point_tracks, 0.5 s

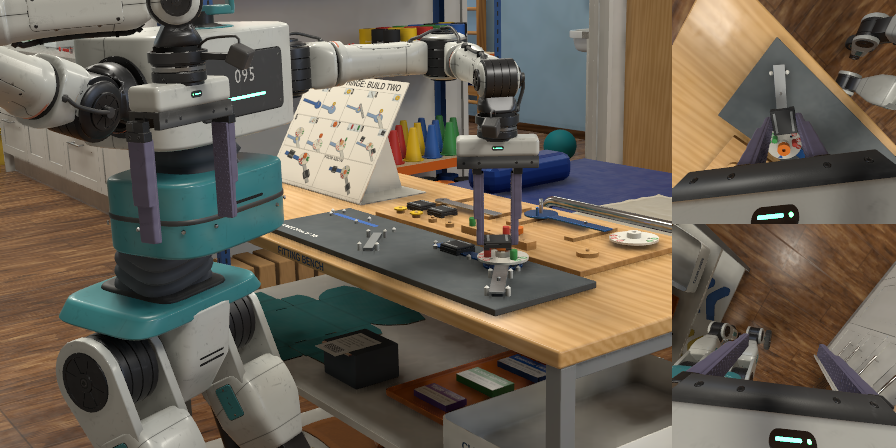R -175 -6 1229, 4 97 24, -54 22 -81, 128. L 265 20 1676, 4 97 25, -99 1 12, 43. Base. Camera 522, -4 -97 -24
0: (181.8, 119.2, 1.200)
1: (228.3, 205.5, 1.289)
2: (147.1, 232.6, 1.169)
10: (496.3, 163.6, 1.646)
11: (476.9, 235.6, 1.680)
12: (515.9, 235.3, 1.673)
base: (0.000, 0.000, 0.000)

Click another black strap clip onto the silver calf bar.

0: (181.7, 119.1, 1.200)
1: (228.2, 205.4, 1.289)
2: (147.1, 232.7, 1.169)
10: (497.2, 186.9, 1.612)
11: (480.8, 259.8, 1.647)
12: (514.4, 260.3, 1.636)
